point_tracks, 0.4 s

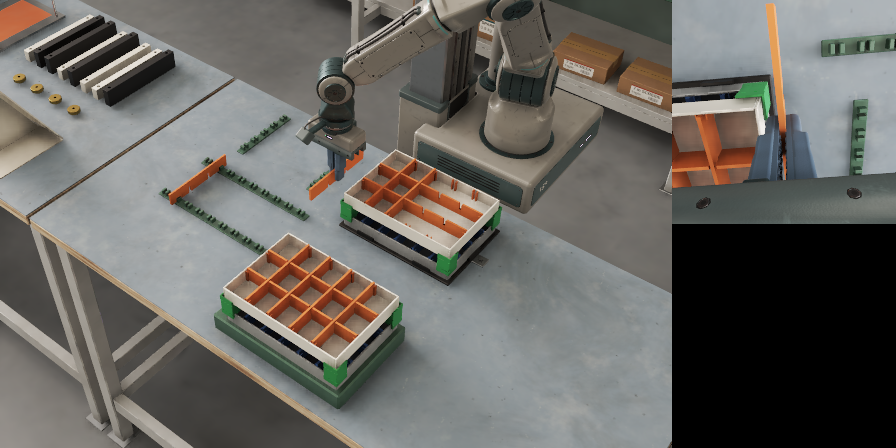R 2 -104 1851, 1 72 69, -78 -43 45, 3. Base. Camera 1345, 0 -72 -70
0: (335.6, 124.4, 1.768)
1: (340.3, 173.9, 1.846)
2: (331.4, 169.3, 1.857)
base: (0.000, 0.000, 0.000)

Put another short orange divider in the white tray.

0: (387.6, 127.5, 1.741)
1: (389.7, 177.1, 1.820)
2: (381.5, 173.0, 1.829)
